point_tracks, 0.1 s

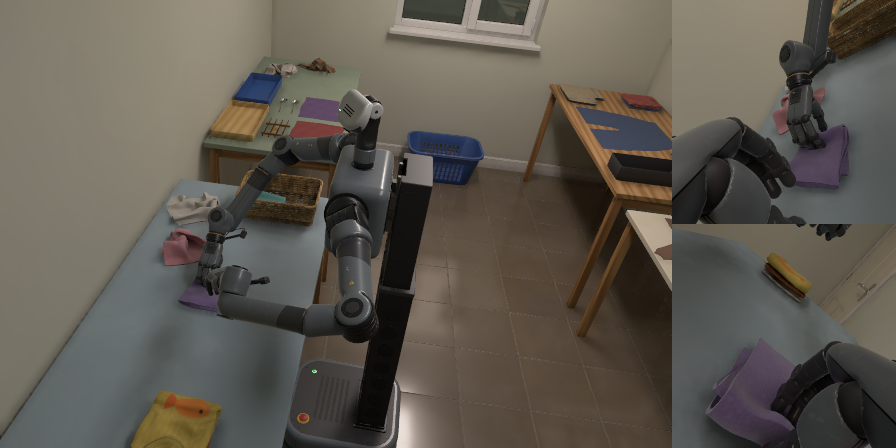R -426 200 1884, -13 91 39, -14 37 -92, 24, tips 17 24 124, 25 65 125, 6 65 124, -14 64 121. L -330 209 1603, -18 71 68, 49 67 -56, 27, tips 17 -25 124, 25 -68 125, 6 -69 125, -15 -69 121. Base. Camera 2098, 9 -82 -57
0: (212.9, 249.9, 1.837)
1: (213.8, 278.0, 1.904)
2: (209.3, 284.0, 1.863)
3: (0.017, 0.024, 0.124)
4: (0.025, 0.065, 0.125)
5: (0.006, 0.065, 0.124)
6: (-0.014, 0.064, 0.121)
10: (224.6, 267.6, 1.521)
11: (225.8, 300.2, 1.590)
12: (219.8, 288.3, 1.616)
13: (0.017, -0.025, 0.124)
14: (0.025, -0.068, 0.125)
15: (0.006, -0.069, 0.125)
16: (-0.015, -0.069, 0.121)
base: (0.000, 0.000, 0.000)

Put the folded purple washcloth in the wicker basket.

0: (212.2, 251.2, 1.836)
1: (212.2, 280.5, 1.894)
2: (209.7, 283.9, 1.872)
3: (0.017, 0.030, 0.124)
4: (0.024, 0.059, 0.125)
5: (0.006, 0.060, 0.124)
6: (-0.014, 0.059, 0.121)
10: (224.4, 267.7, 1.521)
11: (225.6, 300.2, 1.590)
12: (219.6, 288.4, 1.616)
14: (0.026, -0.068, 0.124)
16: (-0.014, -0.069, 0.121)
